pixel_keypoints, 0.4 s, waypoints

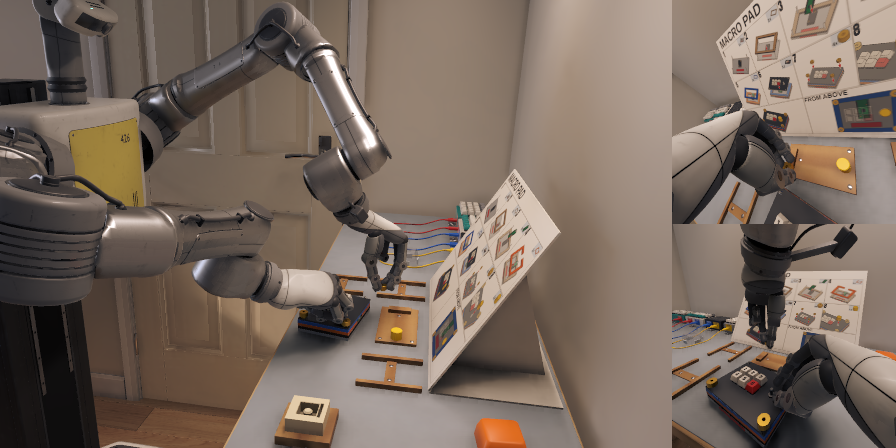R -15 156 957, 23 61 76, 97 -18 -15, 6, tips 17 40 134, 26 61 135, 7 63 135, -11 44 71. L 87 107 999, -2 96 29, -86 13 -49, 7, tips 16 -38 134, 25 -61 135, 7 -61 135, -11 -47 60. Base. Camera 481, 2 -95 -30

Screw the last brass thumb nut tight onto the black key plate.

R474589506478645506504640503t497480503i500500500m499500501r500500500 L542487515535581514542577515t500488497i500504499m500507497r500500500 B500500500
